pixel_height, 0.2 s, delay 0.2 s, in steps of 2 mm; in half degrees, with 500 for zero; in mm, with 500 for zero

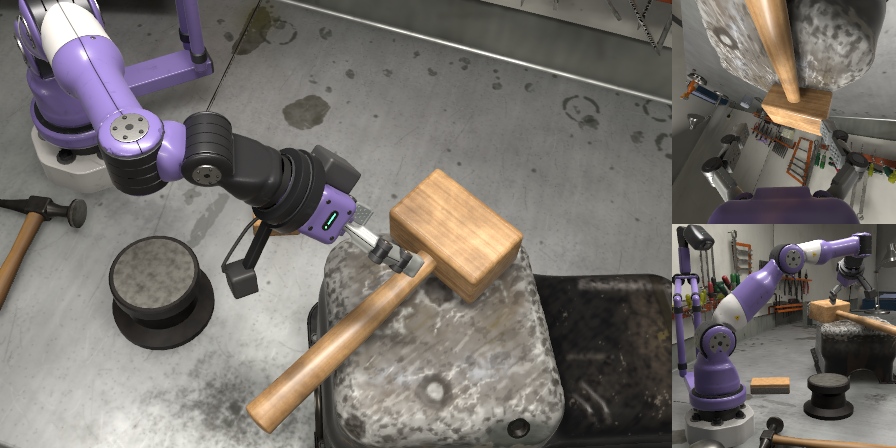R 74 576 363, 73 68 5, -42 39 82, 82. Camera 1732, 3 83 55, 100 -4 0

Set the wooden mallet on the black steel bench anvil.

R408220589514531505500
